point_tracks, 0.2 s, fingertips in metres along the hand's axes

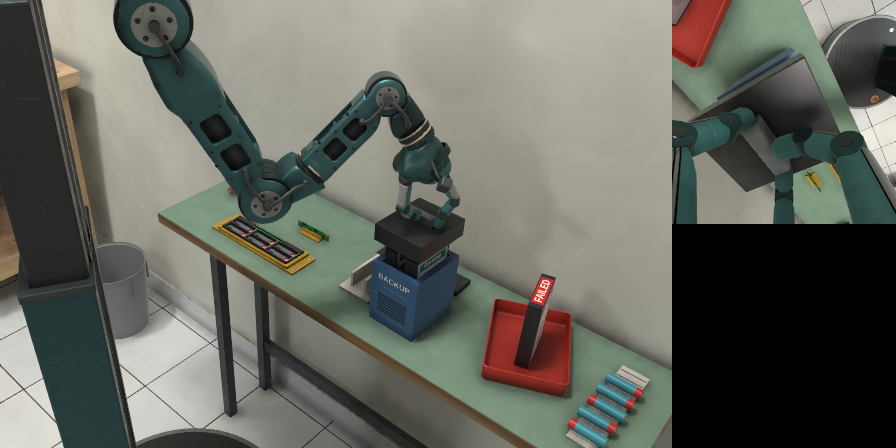R 145 -11 1250, -2 83 55, -98 -14 17, 38, tips 0 -38 152, -2 -1 138, -36 21 152. Base. Camera 927, 3 -83 -56
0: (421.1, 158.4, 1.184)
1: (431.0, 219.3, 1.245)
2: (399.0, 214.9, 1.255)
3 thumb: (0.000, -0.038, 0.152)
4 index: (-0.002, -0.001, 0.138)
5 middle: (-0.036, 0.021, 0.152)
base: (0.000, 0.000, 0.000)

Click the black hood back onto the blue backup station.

0: (420.0, 165.8, 1.193)
1: (425.7, 225.2, 1.256)
2: (402.2, 221.9, 1.263)
3 thumb: (0.000, -0.003, 0.137)
5 middle: (0.008, -0.002, 0.129)
